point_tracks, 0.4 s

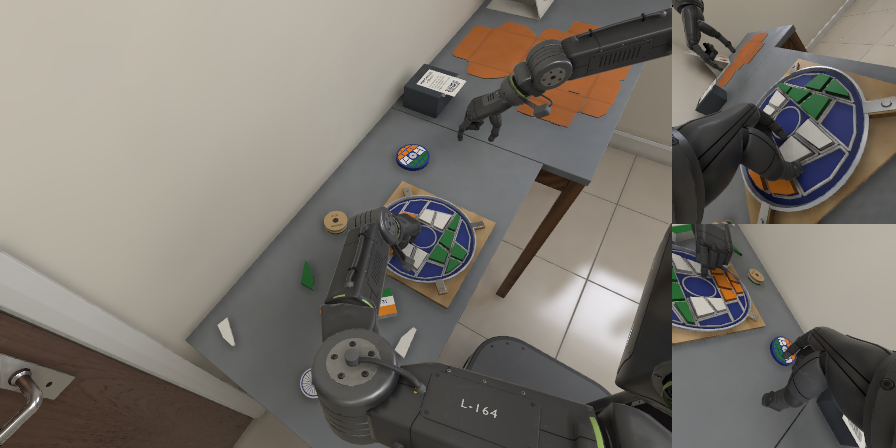R 324 -201 868, 9 55 83, -99 -5 15, 37, tips 12 5 105, 13 73 105, 5 37 62, -8 34 55, -18 33 50. L 153 50 828, 9 55 83, -68 64 -35, 24, tips 12 -14 105, 12 -64 106, 5 -37 62, -8 -33 55, -18 -33 50. Base. Camera 757, -9 -55 -83
0: (487.6, 92.8, 0.769)
1: (487.9, 136.5, 0.864)
2: (462.1, 136.0, 0.872)
3: (0.012, 0.005, 0.105)
4: (0.013, 0.073, 0.105)
5: (0.005, 0.037, 0.062)
6: (-0.008, 0.034, 0.055)
7: (-0.018, 0.033, 0.050)
10: (408.4, 214.9, 0.728)
11: (398.4, 252.3, 0.821)
12: (410.6, 239.2, 0.836)
13: (0.012, -0.014, 0.105)
14: (0.012, -0.064, 0.106)
15: (0.005, -0.037, 0.062)
16: (-0.008, -0.033, 0.055)
17: (-0.018, -0.033, 0.050)
base: (0.000, 0.000, 0.000)

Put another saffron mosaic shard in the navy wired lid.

0: (487.6, 92.8, 0.769)
1: (487.8, 136.5, 0.864)
2: (462.2, 136.0, 0.873)
3: (0.013, 0.005, 0.105)
5: (0.005, 0.037, 0.061)
10: (394.3, 216.7, 0.687)
11: (386.0, 254.1, 0.782)
12: (397.7, 243.8, 0.793)
13: (0.013, -0.019, 0.105)
14: (0.012, -0.058, 0.106)
15: (0.005, -0.037, 0.063)
16: (-0.009, -0.034, 0.055)
